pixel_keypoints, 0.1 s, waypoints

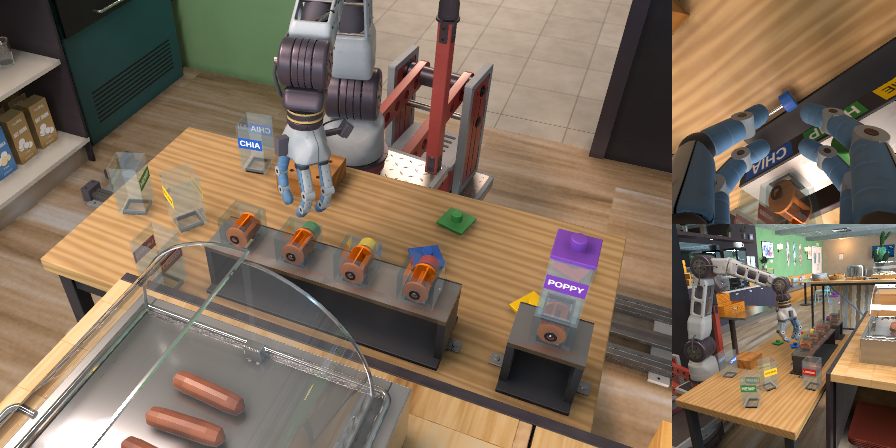R -56 -41 1178, -4 83 56, 52 50 -69, 27, tips 18 -21 147, 18 22 147, -18 22 147, -18 -22 146. Base. Camera 865, -1 -76 -65

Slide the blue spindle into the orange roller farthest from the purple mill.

R466372507460456503469473505t500503499i500496499m500496499r500504499 B500500500
